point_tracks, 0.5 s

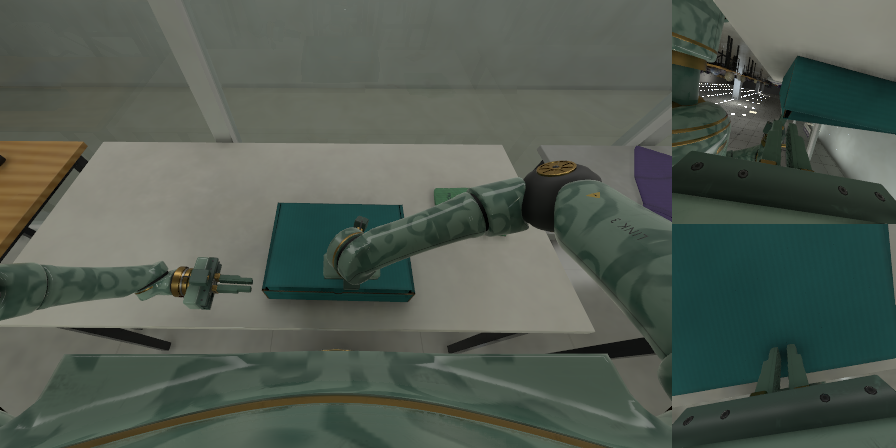R 31 119 618, 0 32 95, 100 1 0, 11. L -212 145 609, 99 8 13, 0 -84 54, 8. Base. Head 0 57. Camera 691, 0 -54 -84
0: (350.9, 263.8, 0.504)
1: (341.6, 272.3, 0.618)
2: (354.5, 272.4, 0.618)
10: (192.1, 281.2, 0.594)
11: (246.8, 278.4, 0.617)
12: (244.6, 289.9, 0.601)
base: (0.000, 0.000, 0.000)
head: (0.000, 1.000)

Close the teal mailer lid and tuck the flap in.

0: (350.4, 266.0, 0.514)
1: (341.4, 274.0, 0.627)
2: (354.1, 274.1, 0.627)
10: (192.2, 281.4, 0.594)
11: (246.9, 278.2, 0.617)
12: (244.6, 290.1, 0.601)
head: (0.000, 0.998)
